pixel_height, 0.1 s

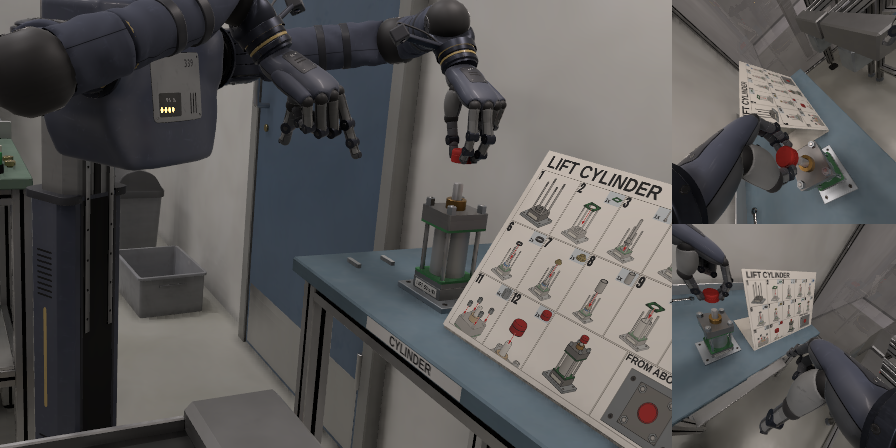R -7 173 1055, 14 97 22, 85 0 -53, 72, tips 15 -12 123, 15 106 124, 6 44 74, -10 40 66, -21 39 60. L 215 187 1182, 0 100 0, -46 0 89, 24, tips 15 -27 124, 25 -65 125, 5 -66 124, -10 -43 56, -22 -42 51. Base. Camera 427, 2 26 97, 100 -9 0

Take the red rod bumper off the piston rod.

R319143254500500500499t500500500i500500500m500500501r500500500l500500501 L461151242500500500485t502479493i498510497m501510496r500500500l500500499 B500500500
